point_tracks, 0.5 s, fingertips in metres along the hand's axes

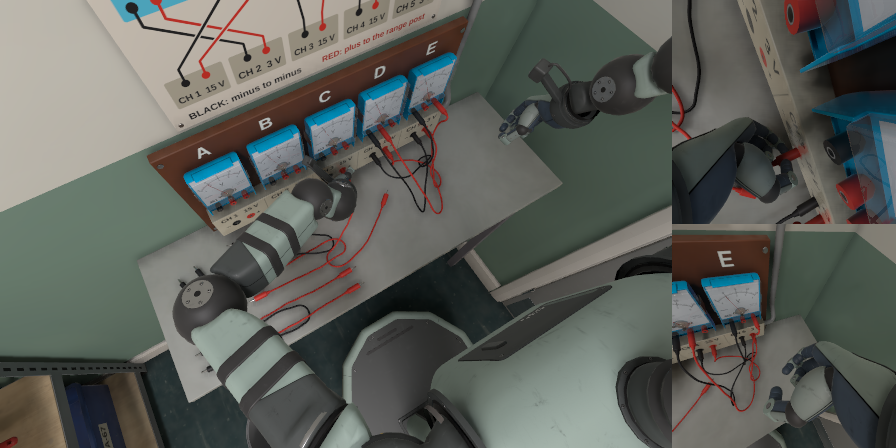R 292 -158 622, -54 46 70, 39 -60 70, 12, tips 14 22 91, 14 57 92, 5 36 62, -8 33 56. L 25 -117 806, 37 -69 62, 32 -53 -78, 1, tips 11 -29 89, 15 -48 92, 5 -38 53, -8 -36 47. Base. Camera 762, -1 -38 -93
0: (566.2, 85.1, 0.537)
1: (497.9, 138.6, 0.611)
2: (499.0, 131.1, 0.633)
3 thumb: (0.014, 0.022, 0.091)
4 index: (0.014, 0.057, 0.092)
5 middle: (0.005, 0.036, 0.062)
6 ring: (-0.008, 0.033, 0.056)
10: (325.6, 206.9, 0.732)
11: (347.5, 169.8, 0.798)
12: (344.3, 175.6, 0.814)
13 thumb: (0.011, -0.029, 0.089)
14 index: (0.015, -0.048, 0.092)
15 middle: (0.005, -0.038, 0.053)
16 ring: (-0.008, -0.036, 0.047)
base: (0.000, 0.000, 0.000)

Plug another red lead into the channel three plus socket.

0: (565.3, 84.6, 0.539)
1: (497.4, 138.2, 0.612)
2: (498.5, 130.7, 0.634)
10: (322.5, 202.0, 0.731)
11: (344.1, 164.7, 0.797)
12: (341.1, 170.3, 0.813)
13 thumb: (0.017, -0.045, 0.081)
14 index: (0.020, -0.030, 0.080)
